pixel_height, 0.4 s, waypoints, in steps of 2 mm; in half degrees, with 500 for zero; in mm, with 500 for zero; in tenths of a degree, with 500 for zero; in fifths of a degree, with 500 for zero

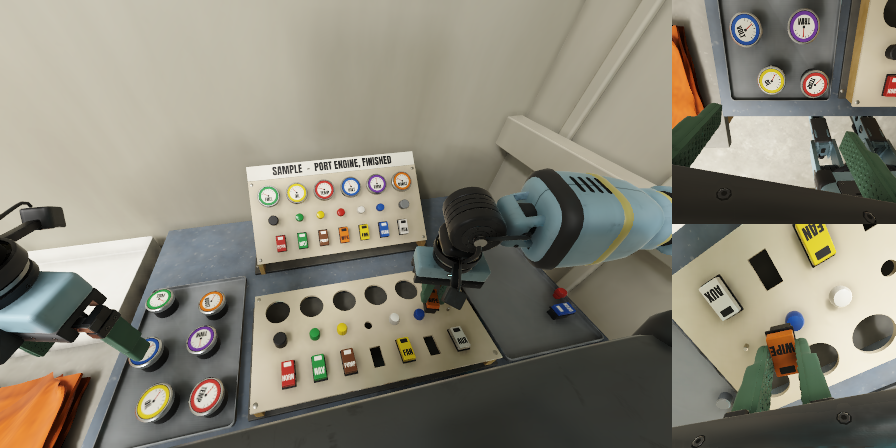R 192 448 262, 0 100 0, -99 0 11, 22. L -295 312 116, 0 100 -1, 100 0 -4, 110. Base. Head -11 44. Camera 1432, 0 69 72, 100 0 0

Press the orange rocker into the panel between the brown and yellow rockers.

R389327490500476500487 L087345560 B500500500 E500500
